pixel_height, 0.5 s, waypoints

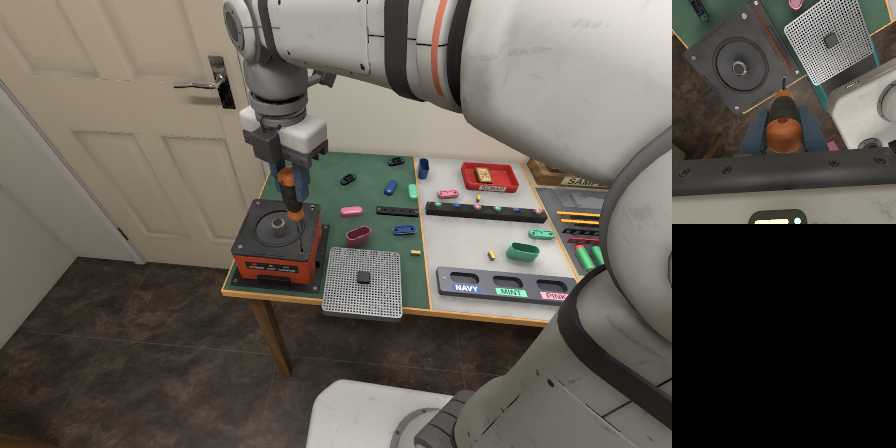R -69 313 358, 0 100 0, 83 0 -55, 31. Base. Head 8 48. Camera 580, 0 74 67, 100 0 0

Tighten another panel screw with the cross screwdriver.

R291186265500634501491 B500500500
